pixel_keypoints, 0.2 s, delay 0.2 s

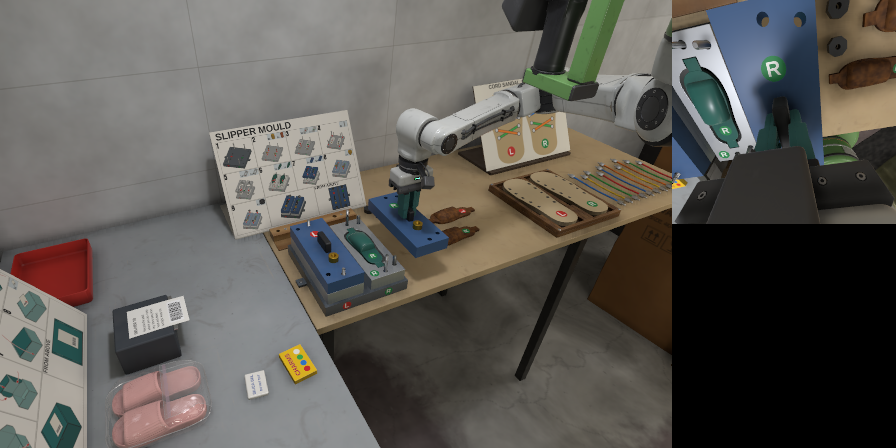R 181 -33 1093, 0 81 58, 91 -24 35, 16. Base. Camera 717, 1 -81 -58

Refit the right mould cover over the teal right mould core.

R548398443540467448549463447 B500500500
